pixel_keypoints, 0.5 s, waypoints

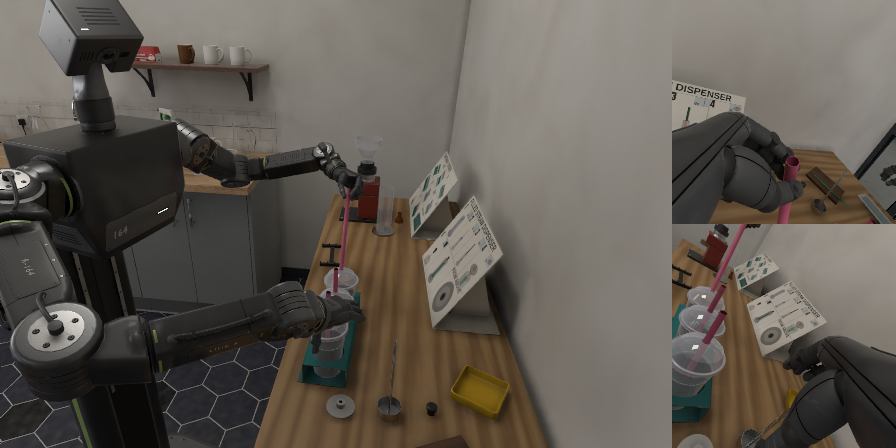R -5 207 820, 8 75 65, 65 -54 53, 81, tips 13 -12 103, 18 87 105, 3 91 105, -11 91 102, -23 88 86. L 34 -79 1175, -16 75 -65, -98 -6 17, 7, tips 13 -29 105, 20 -48 105, 5 -50 105, -9 -34 52, -18 -33 48. Base. Camera 808, 2 -90 -43

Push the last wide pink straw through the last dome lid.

R491598500t500500499i500503499m500499500r500500500l500501499 L517418498507461499514461500t499496499i500501500m500502499r500500500l500500500
